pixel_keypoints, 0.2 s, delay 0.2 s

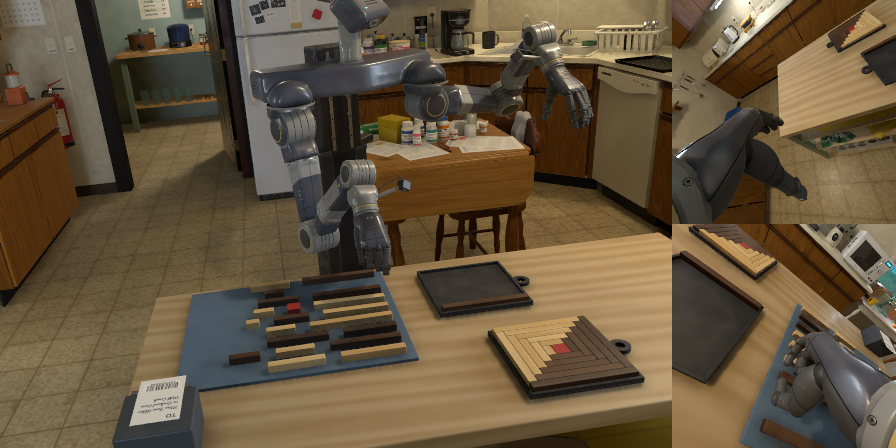R 108 110 1411, 14 92 37, 12 36 -93, 11, tips 18 29 106, 18 65 108, 6 44 74, -10 40 66, -21 39 59. L 598 -275 1629, 7 92 38, -42 -32 85, 96, tips 15 12 123, 21 -106 124, 4 -106 125, -13 -107 122, -28 -104 102. Base. Camera 696, -8 -92 -38

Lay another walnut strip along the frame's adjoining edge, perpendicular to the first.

R503495534508559535510569531t500500500i500499500m500500500r500500500l500500500 L725276500 B500500500
